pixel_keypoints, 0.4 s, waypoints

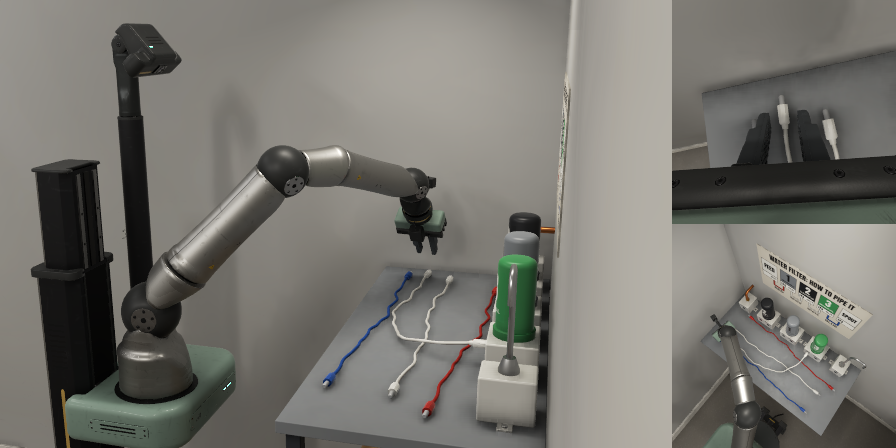R 221 58 1842, 24 65 72, 92 9 -39, 26. Base. Camera 593, 0 -97 -25

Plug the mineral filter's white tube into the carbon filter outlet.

R583522518581566517598569518 B500500500
